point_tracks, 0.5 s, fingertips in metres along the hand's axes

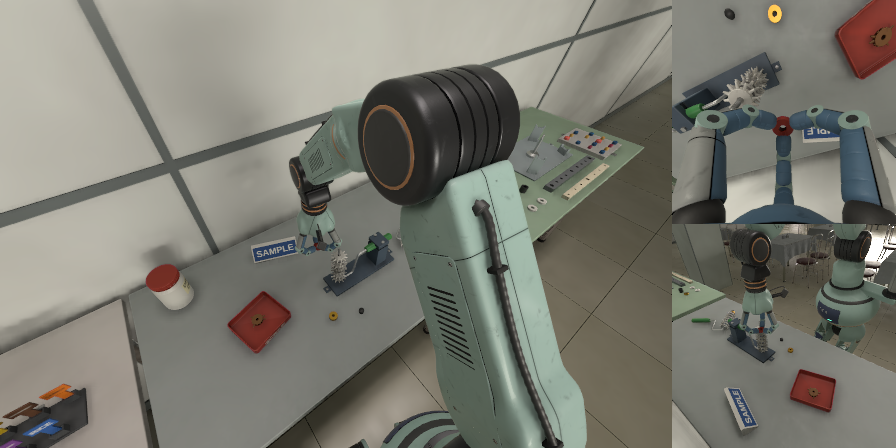R -50 65 741, 0 69 72, -95 -22 21, 18, tips 0 -18 132, 14 8 132, -15 8 132. Base. Camera 755, 0 -69 -73
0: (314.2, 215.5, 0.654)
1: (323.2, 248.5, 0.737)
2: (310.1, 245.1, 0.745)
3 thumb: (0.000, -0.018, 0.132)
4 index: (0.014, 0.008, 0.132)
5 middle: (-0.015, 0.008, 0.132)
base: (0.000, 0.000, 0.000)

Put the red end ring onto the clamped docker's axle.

0: (337.9, 213.6, 0.647)
1: (341.9, 246.6, 0.731)
2: (333.6, 244.6, 0.736)
3 thumb: (0.000, -0.014, 0.130)
4 index: (0.007, 0.004, 0.128)
5 middle: (-0.008, 0.005, 0.128)
